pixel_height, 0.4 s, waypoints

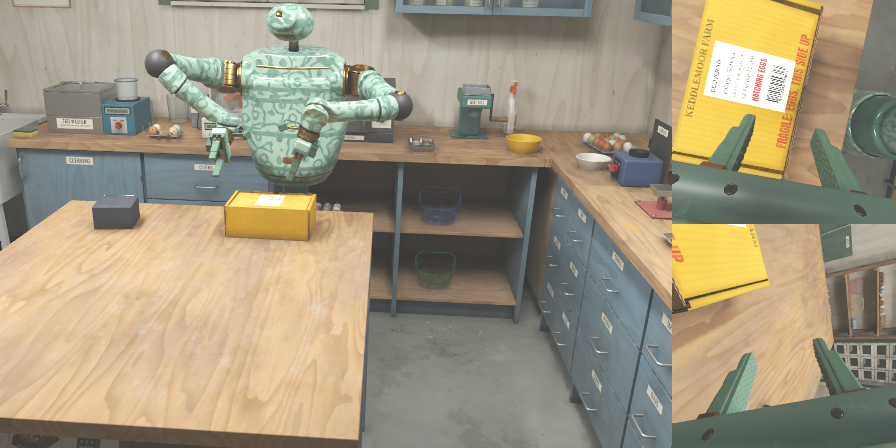R -374 579 2069, -8 45 -89, -5 -89 -45, 60. L -128 594 2040, -37 93 2, 8 1 100, 60. Base. Camera 764, 1 35 94, 100 -2 0

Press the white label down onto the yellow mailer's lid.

R213164185 L310161206501501500500 B500500500
